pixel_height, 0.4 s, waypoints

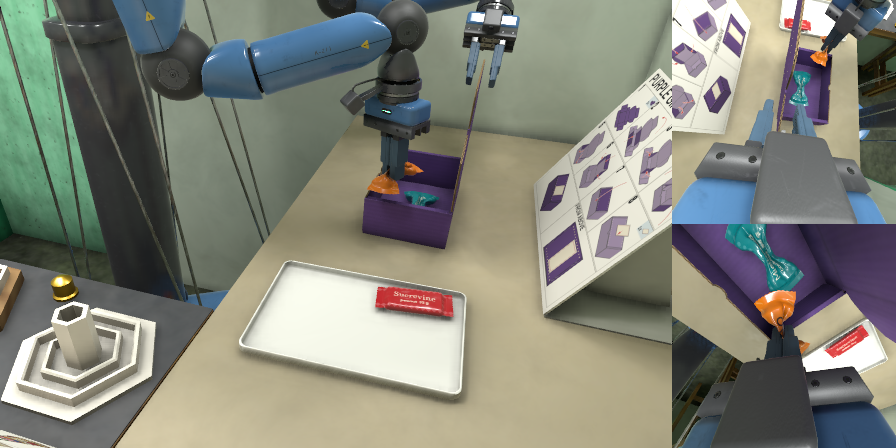R 108 364 739, 4 100 -3, 72 -5 -70, 5. L 281 257 930, -22 70 -68, -95 -1 30, 30. Base. Camera 483, 2 54 84, 100 -4 0

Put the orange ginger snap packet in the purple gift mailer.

R410164099499452499501 L480076225500499501500 B500500500
